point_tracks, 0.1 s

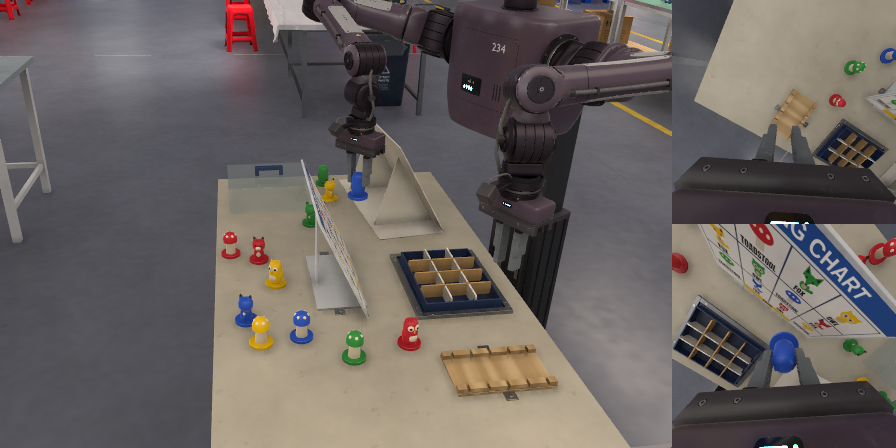R 54 -108 1534, -3 89 46, -80 -29 53, 31. L 283 58 1060, -2 89 46, -59 -39 71, 20. Base. Camera 840, 3 -89 -46
0: (359.8, 130.0, 1.479)
1: (366.4, 180.6, 1.520)
2: (349.0, 175.2, 1.547)
10: (517.5, 192.0, 1.004)
11: (496.8, 252.8, 1.074)
12: (515.8, 263.1, 1.046)
base: (0.000, 0.000, 0.000)

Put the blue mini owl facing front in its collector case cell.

0: (360.9, 129.9, 1.478)
1: (365.6, 180.1, 1.522)
2: (351.5, 175.6, 1.543)
10: (519.2, 192.6, 1.003)
11: (498.1, 253.3, 1.073)
12: (517.2, 263.7, 1.044)
base: (0.004, 0.015, 0.075)
